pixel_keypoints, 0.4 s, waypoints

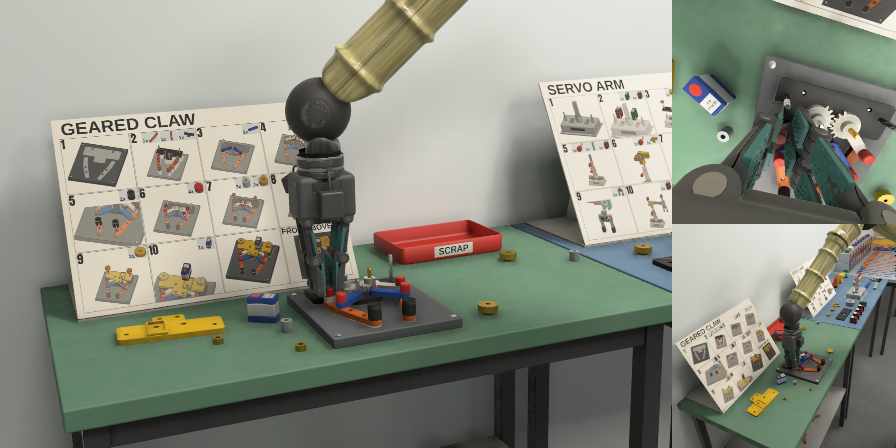R -15 75 1271, 4 97 24, 95 -11 29, 13. Base. Camera 1188, -4 -97 -24

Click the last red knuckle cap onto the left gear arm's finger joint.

R484453501481581502495579499 B500500500
